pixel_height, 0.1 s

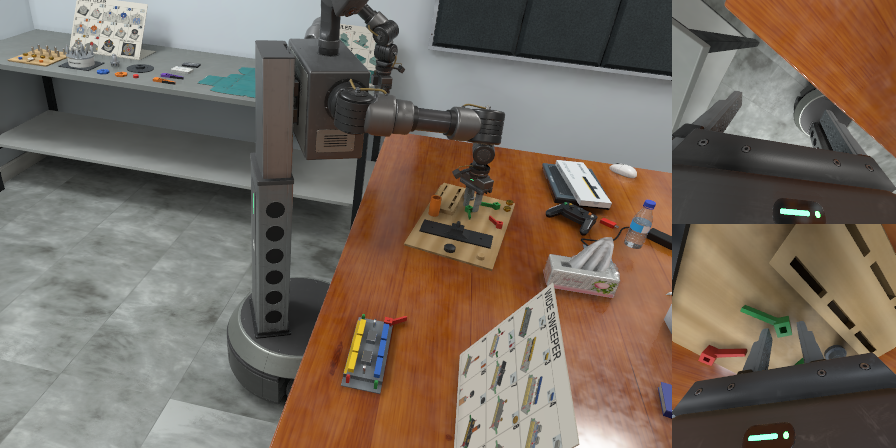R 542 942 1698, 0 100 0, -52 0 85, 36. L 240 783 2245, 0 100 0, 23 0 -97, 110. Base. Camera 975, 4 53 85, 100 -7 0

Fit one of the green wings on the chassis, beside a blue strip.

R470205032500500500464 L379101192 B500500500
